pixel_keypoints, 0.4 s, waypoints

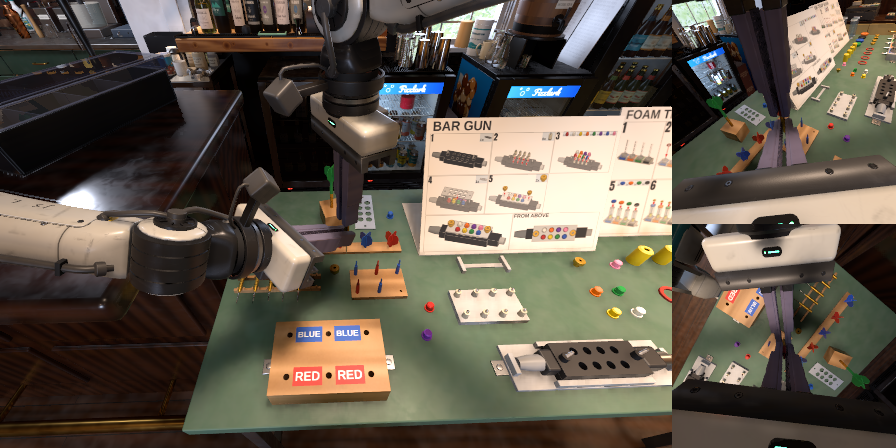R 17 -15 428, 0 72 69, -47 -61 64, 6. L 12 20 455, 64 -3 76, 67 52 -54, 7. Base. Camera 1351, 0 -72 -69

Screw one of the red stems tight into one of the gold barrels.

R513378500511495489509473511 L450526501511522504502512496 B500500500
